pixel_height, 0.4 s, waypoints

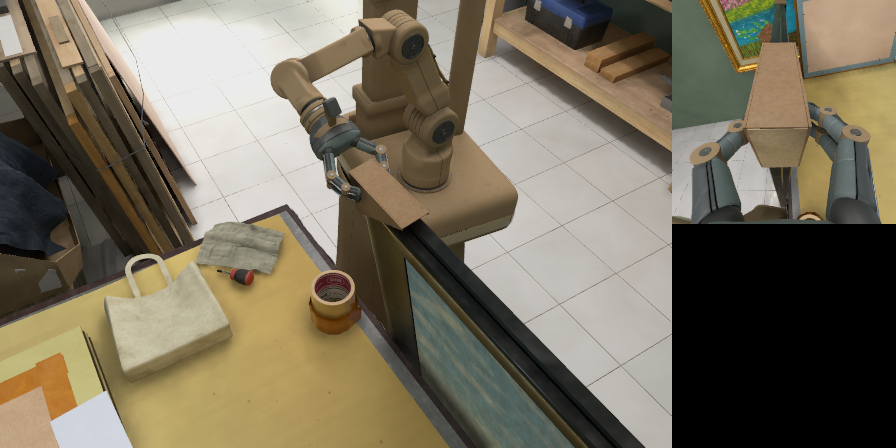R 35 597 638, 52 31 -80, -85 13 -51, 40, tips 0 -32 122, 10 22 123, -10 22 123. Camera 1066, -2 73 68, 100 2 0

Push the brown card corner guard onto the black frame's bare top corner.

R371193455500500500485t500514497i500489497m500491498
